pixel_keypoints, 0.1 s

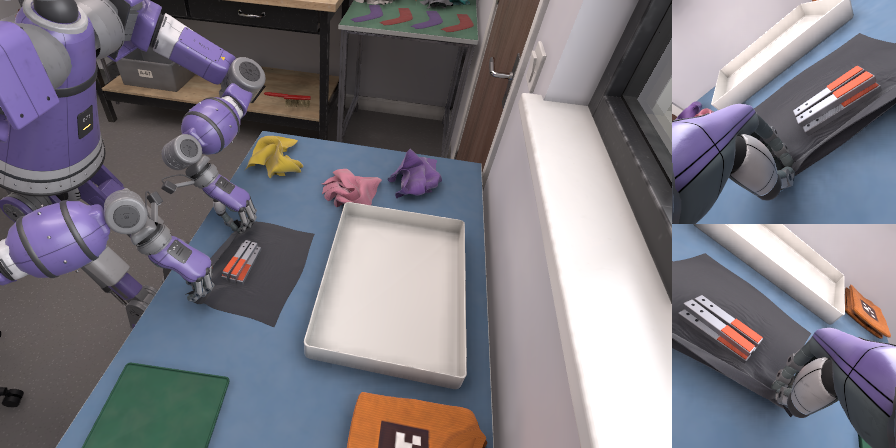R -293 131 896, -12 70 70, 96 25 -9, 0, tips 15 47 122, 23 55 126, 5 54 125, -13 48 122. L -247 9 1061, 0 73 69, -97 -16 17, 1, tips 16 -42 121, 21 -58 123, 4 -60 124, -12 -59 122. Base. Camera 762, 3 -72 -69

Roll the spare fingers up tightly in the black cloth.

R354535500t505528484i496476488m500489494r500500500 L393449501398504500403506501t500498499i500501500m500500500r500501500 B500500500
